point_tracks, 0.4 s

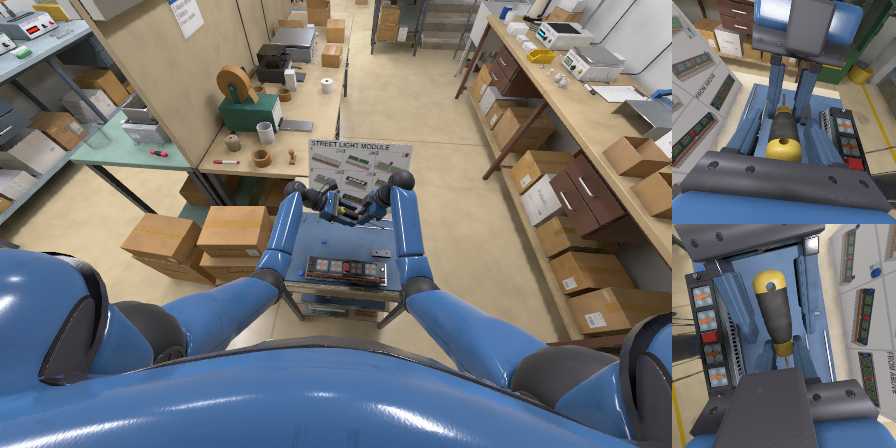R 94 -22 831, -44 44 78, 10 -84 53, 26. L 61 -30 824, 86 33 38, -9 84 -53, 59. Base. Camera 845, 0 -54 -84
0: (379.5, 200.1, 0.737)
1: (360.1, 222.3, 0.819)
2: (360.6, 212.0, 0.843)
10: (322.7, 202.8, 0.778)
11: (351.0, 223.9, 0.802)
12: (352.1, 206.1, 0.845)
base: (0.000, 0.000, 0.000)

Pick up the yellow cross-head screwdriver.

0: (379.6, 200.1, 0.737)
1: (360.3, 219.3, 0.826)
2: (360.5, 214.8, 0.836)
10: (322.7, 202.8, 0.777)
11: (351.5, 217.1, 0.818)
12: (351.7, 212.6, 0.829)
